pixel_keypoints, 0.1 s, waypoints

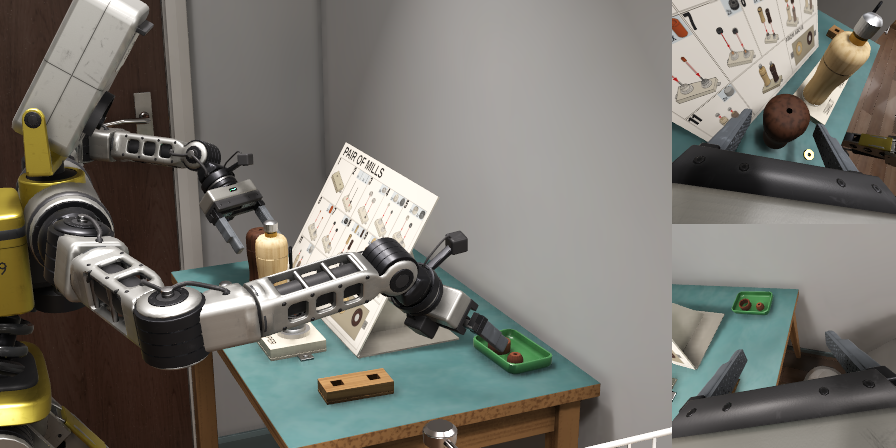R 186 151 1519, 56 46 69, 68 21 -70, 110. L -152 31 2044, 55 79 -29, -70 23 -68, 86. Base. Camera 773, -2 -95 -31

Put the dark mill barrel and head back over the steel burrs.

R587605500595638500665676501 L392458497404542498445521498 B500500500
